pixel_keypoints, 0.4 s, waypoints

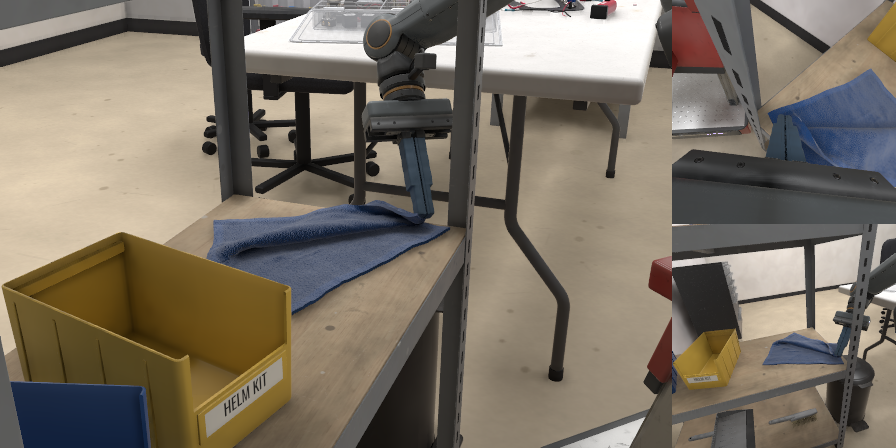R 126 -22 1148, 13 95 -30, -97 7 -21, 1. Camera 1039, -1 -92 -40

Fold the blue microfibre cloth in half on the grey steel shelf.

R573364500597475501574477499
